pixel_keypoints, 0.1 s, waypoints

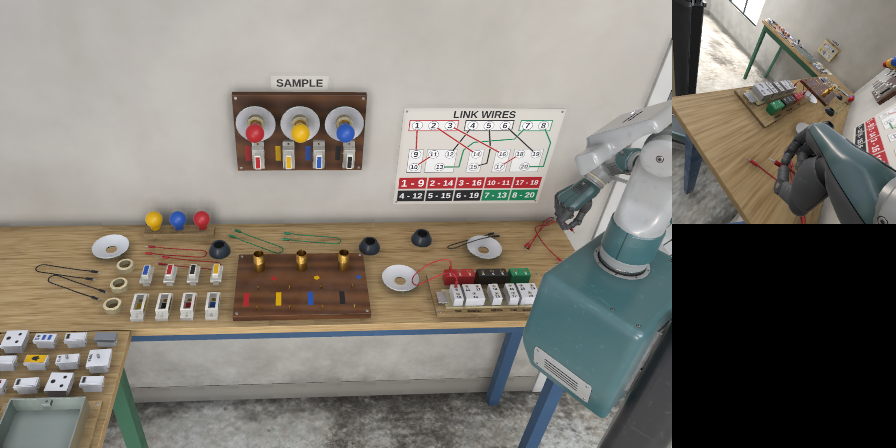R 622 14 1587, -8 83 55, -90 18 -40, 0, tips 18 38 106, 19 52 108, 7 45 63, -10 43 56, -22 42 50. Base. Camera 1916, 3 -78 -63

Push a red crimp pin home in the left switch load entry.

R746400463728450478723452478t502515491i503486490m500500500r500500500l500500500 B500500500
